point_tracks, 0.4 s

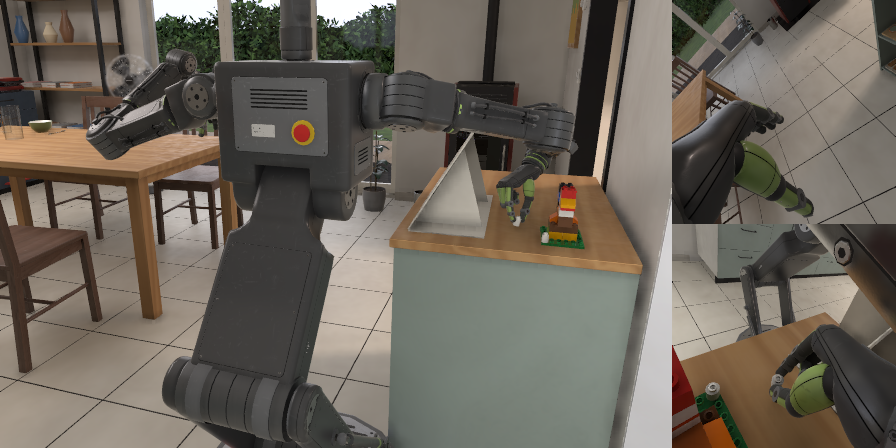R 447 -18 1354, -3 100 -3, -95 -4 -30, 4, tips 15 32 124, 16 57 126, 7 45 63, -10 42 56, -22 42 51. L -367 -280 1626, 0 95 31, -34 29 -89, 96, tips 15 12 123, 21 -106 124, 4 -106 125, -13 -107 122, -28 -104 102. Base. Camera 1265, 0 -95 -31
0: (516.5, 167.7, 1.357)
1: (519.6, 216.1, 1.357)
2: (511.4, 215.7, 1.350)
3: (0.015, 0.032, 0.124)
4: (0.016, 0.057, 0.126)
5: (0.007, 0.045, 0.063)
6: (-0.010, 0.042, 0.056)
7: (-0.022, 0.042, 0.051)
10: (208.6, 87.7, 1.589)
11: (200.6, 131.9, 1.575)
12: (222.0, 126.5, 1.678)
13: (0.015, 0.012, 0.123)
14: (0.021, -0.106, 0.124)
15: (0.004, -0.106, 0.125)
16: (-0.013, -0.107, 0.122)
17: (-0.028, -0.104, 0.102)
base: (0.000, 0.000, 0.000)

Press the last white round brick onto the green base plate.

0: (519.3, 165.7, 1.377)
1: (529.4, 212.4, 1.377)
2: (524.2, 213.1, 1.366)
3: (0.017, 0.051, 0.117)
4: (0.020, 0.036, 0.117)
7: (-0.021, 0.041, 0.052)
10: (208.6, 87.9, 1.590)
11: (200.7, 132.0, 1.575)
12: (222.0, 126.7, 1.678)
